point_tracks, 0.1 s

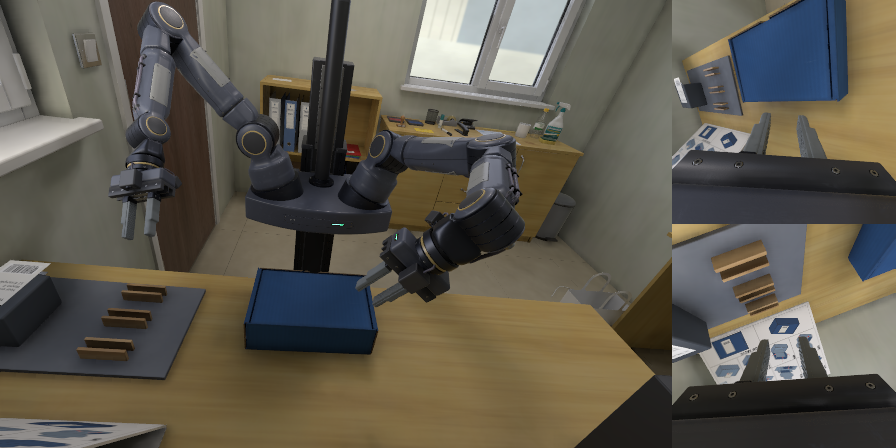R -382 15 616, 11 94 -32, 99 -14 -9, 35. L 61 117 550, -67 55 50, 70 69 19, 32. Base. Camera 560, 12 -84 -53
0: (143.4, 175.2, 0.654)
1: (125.0, 232.5, 0.618)
2: (151.4, 228.5, 0.613)
10: (426.6, 256.3, 0.489)
11: (380.5, 300.1, 0.555)
12: (360.0, 280.8, 0.545)
base: (0.000, 0.000, 0.000)

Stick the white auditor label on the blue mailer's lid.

0: (120.8, 171.5, 0.665)
1: (98.4, 227.2, 0.630)
2: (114.8, 221.5, 0.607)
10: (404.0, 232.1, 0.493)
11: (376.8, 286.4, 0.560)
12: (352.0, 270.8, 0.558)
